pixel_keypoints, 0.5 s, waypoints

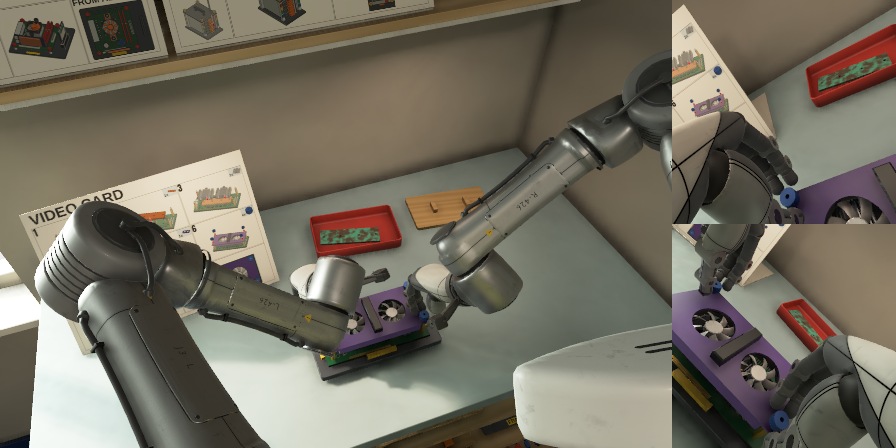R 168 171 984, 4 70 71, -51 -60 62, 22, tips 15 32 134, 26 70 135, 7 70 135, -11 43 72. L -30 162 999, 6 70 71, 52 59 -62, 21, tips 15 -32 134, 25 -69 135, 7 -70 135, -11 -43 71. Base. Camera 1734, -3 -70 -72

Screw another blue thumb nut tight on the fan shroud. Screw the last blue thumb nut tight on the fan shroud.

R596573499596639505581626494t500507499i499495500m499493499r501500500 L481566500489629509480621492t502480494i499511497m500510497r500500498 B500500500
